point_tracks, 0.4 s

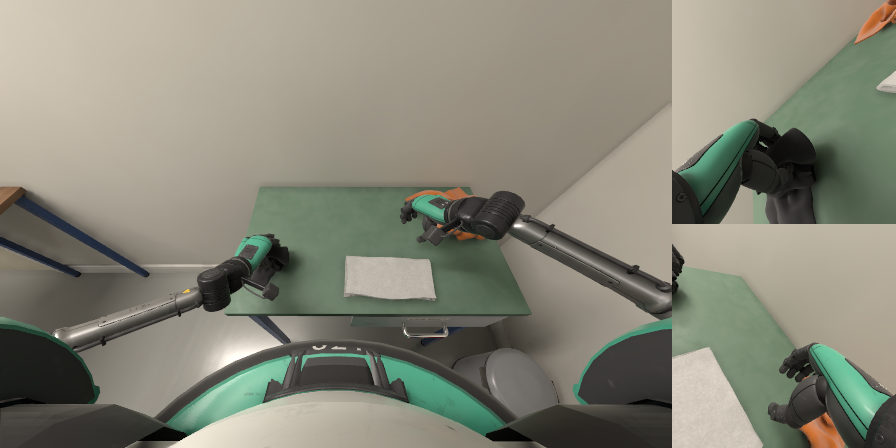R 198 11 575, -4 52 85, -42 -78 46, 46, tips 15 16 124, 21 77 125, 4 78 125, -13 78 122, -28 80 109. L -182 92 643, 7 31 95, -22 93 -29, 15, tips 16 -39 121, 21 -69 125, 4 -69 124, -12 -67 122, -28 -68 109. Base. Head 0 53. Camera 1420, 0 -59 -81
0: (430.9, 198.6, 0.472)
1: (419.9, 237.8, 0.560)
2: (404.9, 217.4, 0.590)
3: (0.015, 0.016, 0.124)
4: (0.021, 0.077, 0.125)
5: (0.004, 0.078, 0.125)
6: (-0.013, 0.078, 0.122)
7: (-0.028, 0.080, 0.109)
10: (254.5, 246.2, 0.530)
11: (269.8, 261.0, 0.638)
12: (273.5, 249.2, 0.649)
13: (0.016, -0.039, 0.121)
14: (0.021, -0.069, 0.125)
15: (0.004, -0.069, 0.124)
16: (-0.012, -0.067, 0.122)
17: (-0.028, -0.068, 0.109)
base: (0.000, 0.000, 0.000)
head: (0.001, 0.920)

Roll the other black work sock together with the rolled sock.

0: (431.0, 198.5, 0.472)
1: (419.9, 237.7, 0.559)
2: (405.0, 217.3, 0.590)
4: (0.021, 0.076, 0.125)
7: (-0.028, 0.079, 0.109)
10: (246.8, 266.9, 0.517)
11: (268.1, 262.8, 0.636)
12: (269.4, 255.9, 0.636)
13: (0.016, -0.044, 0.120)
14: (0.021, -0.065, 0.124)
15: (0.004, -0.067, 0.124)
head: (0.001, 0.919)
